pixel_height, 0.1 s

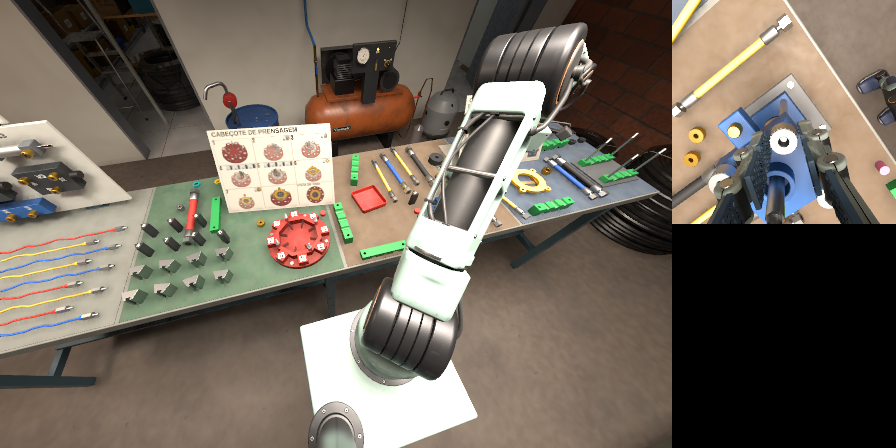R 495 493 538, 0 100 0, -13 0 -99, 29. Base. Camera 703, 0 82 58, 100 0 0

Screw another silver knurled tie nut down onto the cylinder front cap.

R491174210500491500484
